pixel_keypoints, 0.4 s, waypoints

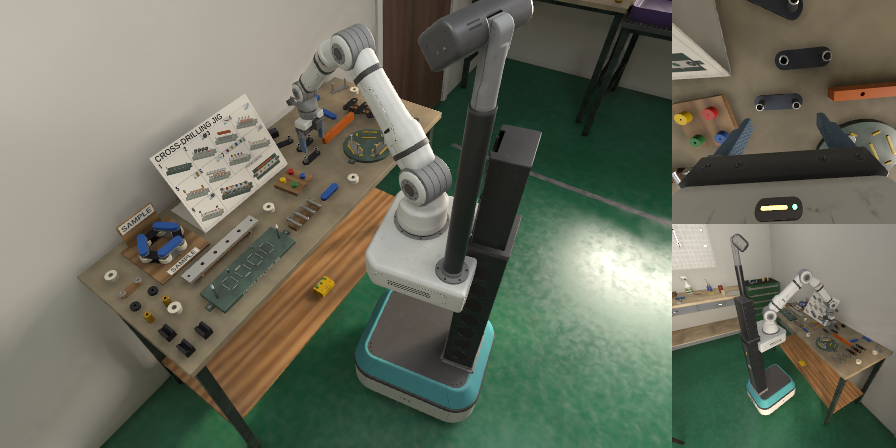R -87 -308 1700, 8 66 75, 59 -64 50, 92. Base. Camera 1136, -8 -66 -75

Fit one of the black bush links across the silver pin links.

R469344507463395508482371507
